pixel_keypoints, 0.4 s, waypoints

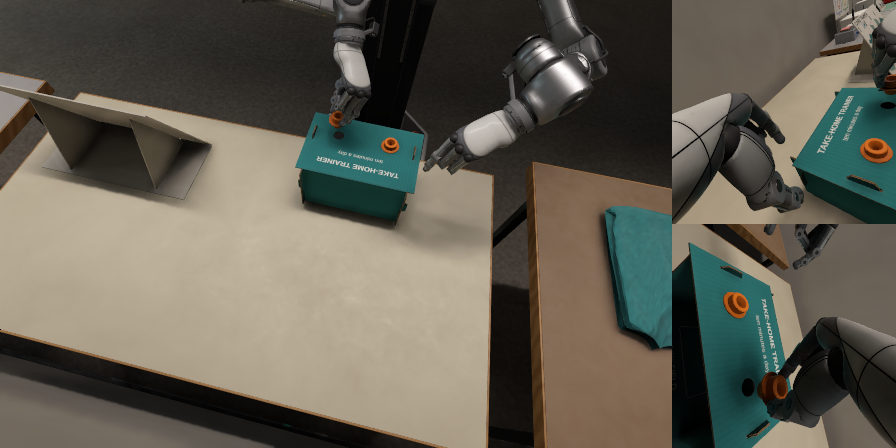R 10 -251 794, -41 60 69, 44 79 -43, 17, tips 14 25 134, 16 67 136, 7 49 68, -11 46 61. L 222 -135 722, -35 33 88, 79 -41 47, 40, tips 12 -12 134, 16 -90 136, 7 -47 80, -11 -44 71. Base. Camera 797, 3 -46 -89

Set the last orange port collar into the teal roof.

R519283504502346514506356522t501511498i501490497m500499501r500500500 L644356501613397503593412499t500500500i500500500m500500499r500500500 B500500500
